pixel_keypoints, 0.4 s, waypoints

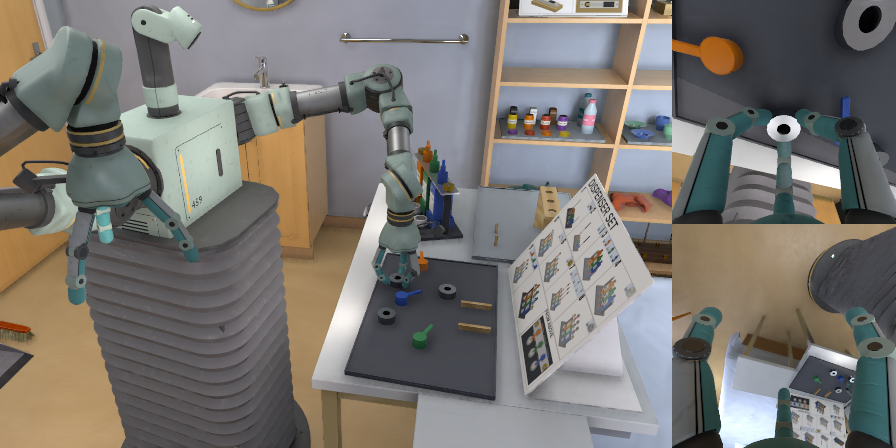R -270 44 702, 2 88 47, 38 -44 81, 142, tips 0 -82 147, 71 41 147, -71 41 147. L 145 124 1272, 2 88 47, 62 36 -70, 33, tips 0 23 146, 20 -12 146, -23 -13 146. Base. Camera 1537, -2 -88 -47

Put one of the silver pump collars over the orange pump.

R270421500243601500330507500t500500500 L561477526567547532553541517t500488495i486509492m516508493 B500500500
